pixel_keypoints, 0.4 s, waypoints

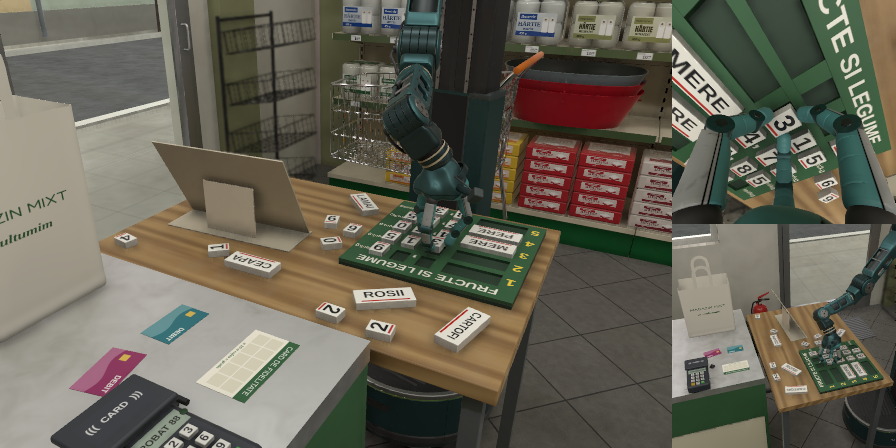R 190 28 1041, 0 91 42, -100 -1 1, 32, tips 0 -24 152, 23 13 153, -20 12 153. Base. Camera 500, 0 -91 -42

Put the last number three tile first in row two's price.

R602439504608527504587526504t500504499i500500500m505497498 B500500500
